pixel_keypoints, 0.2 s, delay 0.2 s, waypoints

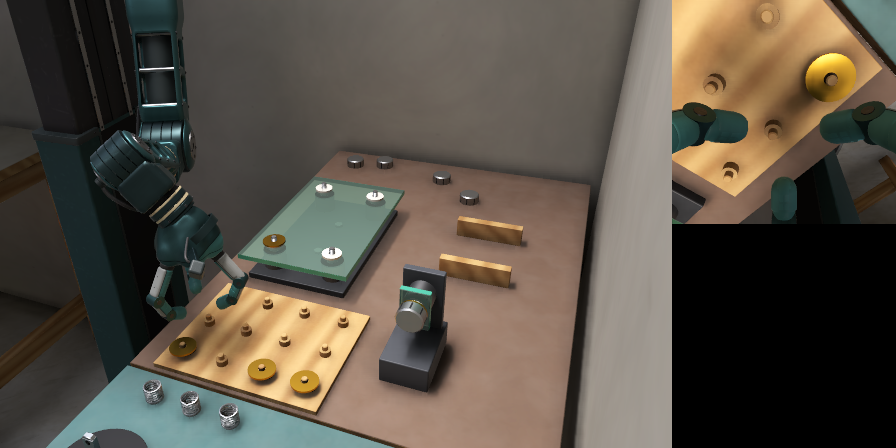R -203 120 908, 4 86 50, -98 -6 17, 53, tips 0 -35 140, 30 17 140, -30 17 140. Base. Camera 619, -3 -86 -51

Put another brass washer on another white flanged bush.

R331553468367659470324652470t500500500i500500500m500500499 B501500500
